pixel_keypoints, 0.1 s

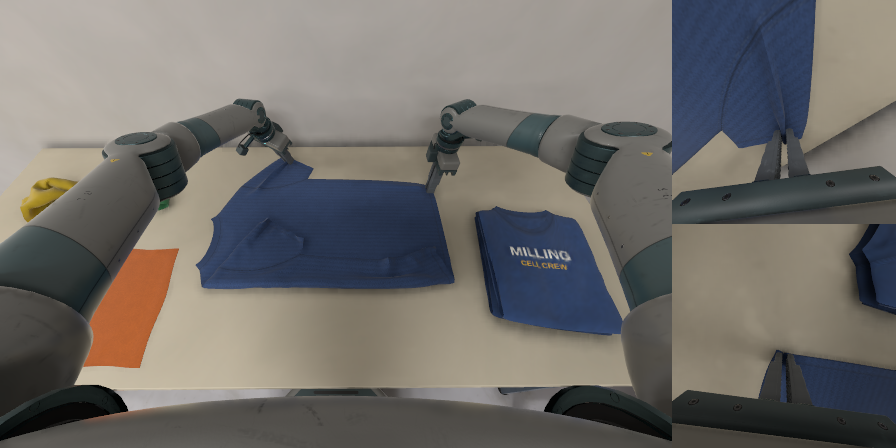R 307 -119 906, 0 57 82, 0 82 -57, 8. L -168 -228 977, 23 24 94, -82 -47 32, 10. Base. Head 0 55. Camera 1490, 0 -57 -82

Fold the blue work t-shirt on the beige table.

R604405500592443497593450503 L437378502450402500455406503 B500500500
